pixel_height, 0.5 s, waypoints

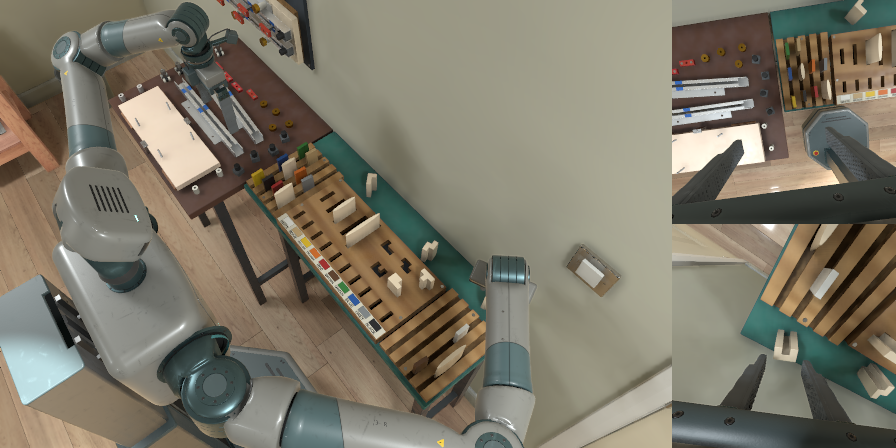R 314 1136 515, 17 94 30, -86 0 50, 55. L -356 928 935, 0 100 0, 60 0 -80, 128. Base. Camera 1200, -5 84 53, 100 6 0

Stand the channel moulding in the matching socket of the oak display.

R493298019500500500500 L218112273 B500500500
